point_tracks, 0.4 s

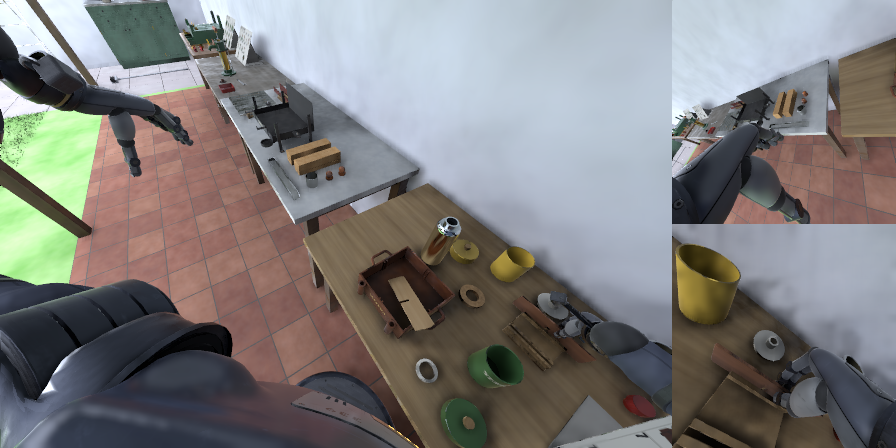R 620 300 616, 0 64 76, 87 -38 32, 0, tips 15 39 125, 24 55 126, 7 55 126, -9 40 59, -21 40 53. L -345 -140 446, 0 64 76, -40 70 -59, 96, tips 15 12 123, 21 -106 124, 4 -106 125, -13 -107 122, -28 -104 102. Base. Head 24 50. Camera 717, 0 -64 -77
0: (599.8, 318.0, 0.524)
1: (558.3, 334.0, 0.613)
2: (562.4, 330.0, 0.619)
3: (0.015, 0.039, 0.125)
4: (0.024, 0.055, 0.126)
5: (0.007, 0.055, 0.126)
6: (-0.009, 0.040, 0.059)
7: (-0.021, 0.040, 0.053)
10: (116.4, 85.6, 0.354)
11: (134.4, 169.0, 0.411)
12: (184.8, 138.8, 0.480)
13: (0.015, 0.012, 0.123)
14: (0.021, -0.106, 0.124)
15: (0.004, -0.106, 0.125)
16: (-0.013, -0.107, 0.122)
17: (-0.028, -0.104, 0.102)
base: (0.000, 0.000, 0.000)
head: (0.413, 0.871)

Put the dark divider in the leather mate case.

0: (610.6, 309.9, 0.494)
1: (565.4, 328.0, 0.583)
2: (569.5, 323.8, 0.589)
3: (0.016, 0.052, 0.121)
4: (0.023, 0.050, 0.123)
5: (0.006, 0.048, 0.123)
6: (-0.010, 0.041, 0.057)
7: (-0.021, 0.041, 0.051)
10: (116.5, 85.6, 0.354)
11: (134.4, 169.0, 0.411)
12: (184.8, 138.8, 0.480)
